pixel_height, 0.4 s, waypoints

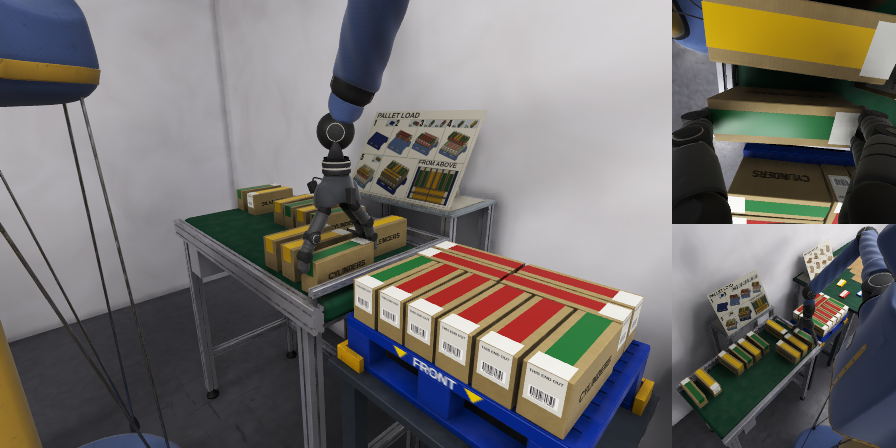R -3 303 760, 0 100 0, 73 0 68, 152, tips 0 -96 173, 15 97 173, -15 97 173. Base. Camera 372, -1 30 96, 100 2 0

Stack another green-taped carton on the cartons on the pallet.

R338241096501500499500t500531510i500478508m500479508 B500500500
